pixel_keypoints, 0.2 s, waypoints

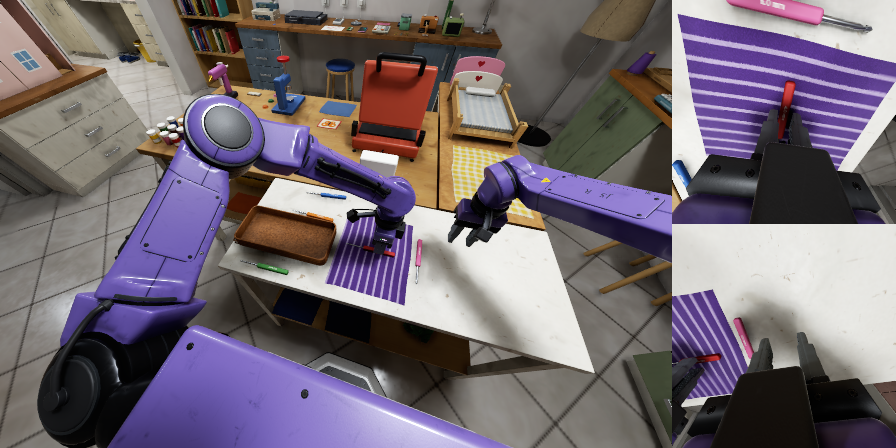R 336 38 604, 0 60 80, 96 22 -16, 36. L 128 65 651, 0 60 80, -28 77 -58, 18. Base. Camera 596, 0 -60 -80

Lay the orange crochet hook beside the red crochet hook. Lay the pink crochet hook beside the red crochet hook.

R623475485593514488614522488 L541468458532521460536502469 B500500500
